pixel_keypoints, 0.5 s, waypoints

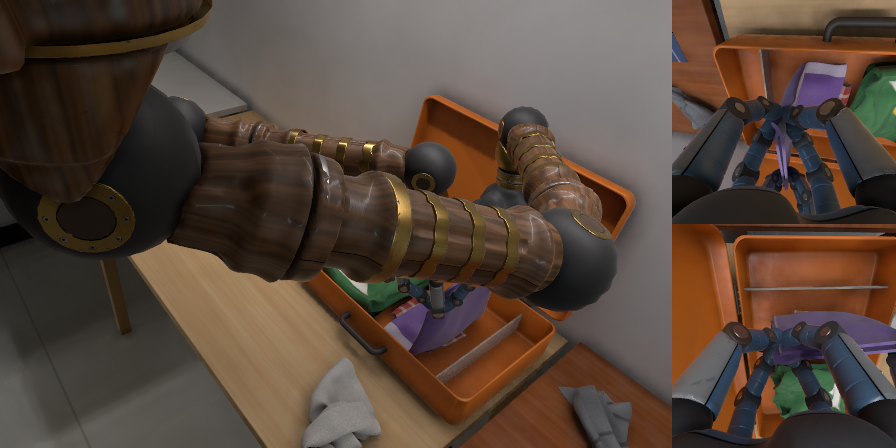R 316 87 1035, -3 89 46, -99 -7 7, 7, tips 0 -13 177, 10 -3 173, -3 14 176, -14 -1 176. L 184 142 944, 16 79 59, -98 7 18, 3, tips 0 10 175, 15 0 177, 6 -13 176, -12 0 175. Base. Camera 850, 8 -79 -61

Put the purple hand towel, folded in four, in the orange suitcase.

R672502503668584500658583500t500518488i481503486m503472481r528500480 L600564504600640500610639501t500487491i472500481m494525482r524500482 B500500500
